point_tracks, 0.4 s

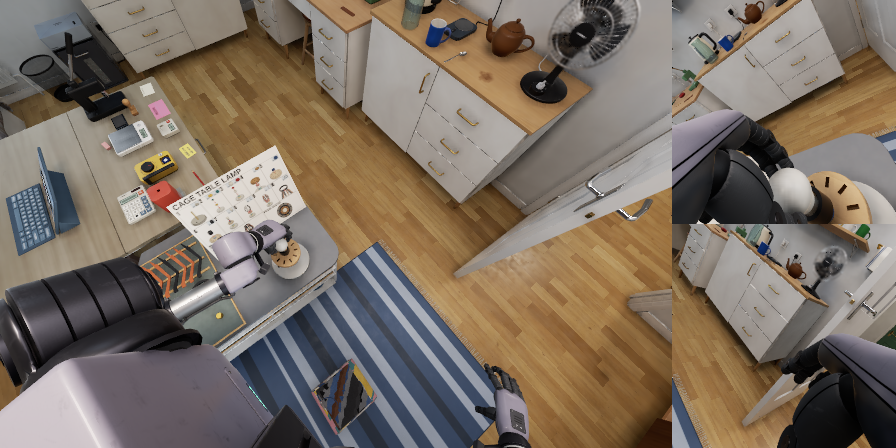R 428 473 723, 6 16 98, 39 -91 13, 96, tips 15 -12 123, 26 106 124, 5 106 125, -16 106 122, -40 102 103. L -181 66 821, -2 39 92, -58 74 -32, 37, tips 14 -21 124, 23 -73 125, 5 -73 125, -12 -41 57, -27 -39 52. Base. Head 44 67. Camera 1008, 0 -39 -92
0: (510.6, 412.1, 0.605)
1: (477.9, 408.5, 0.716)
2: (490.4, 368.1, 0.731)
3: (0.015, -0.012, 0.123)
4: (0.026, 0.106, 0.124)
5: (0.005, 0.106, 0.125)
6: (-0.016, 0.106, 0.122)
7: (-0.040, 0.102, 0.103)
10: (271.4, 230.1, 0.710)
11: (273.5, 250.3, 0.812)
12: (285.1, 236.7, 0.830)
13: (0.014, -0.021, 0.124)
14: (0.023, -0.073, 0.125)
15: (0.005, -0.073, 0.125)
16: (-0.012, -0.041, 0.057)
17: (-0.027, -0.039, 0.052)
base: (0.000, 0.000, 0.000)
head: (0.768, 1.172)

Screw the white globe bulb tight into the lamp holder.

0: (510.9, 412.1, 0.605)
1: (478.2, 408.5, 0.715)
2: (490.8, 368.1, 0.730)
4: (0.026, 0.105, 0.124)
10: (271.2, 230.4, 0.710)
11: (272.8, 244.2, 0.820)
12: (286.1, 243.3, 0.822)
13: (0.015, -0.035, 0.120)
14: (0.022, -0.065, 0.123)
15: (0.005, -0.067, 0.123)
16: (-0.012, -0.042, 0.056)
17: (-0.027, -0.039, 0.051)
